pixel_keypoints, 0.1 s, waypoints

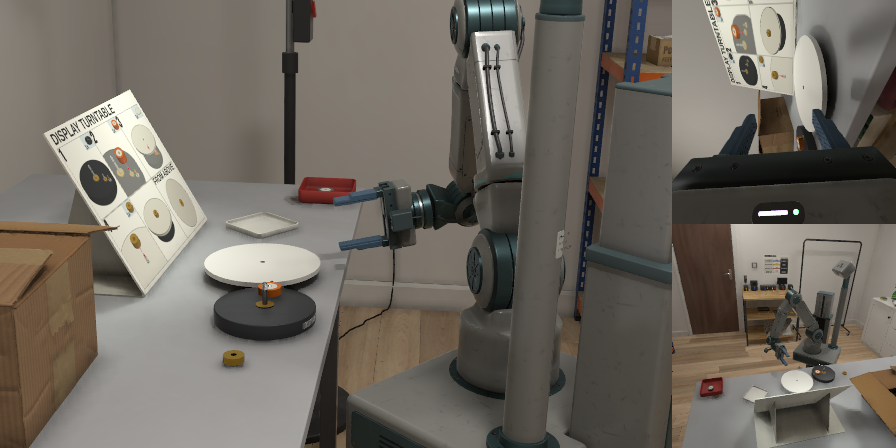R 13 -1 1637, -98 17 -12, 13 93 33, 71. Base. Camera 580, 2 -95 -30

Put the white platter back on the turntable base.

R572491503502473503509545503 B500500500
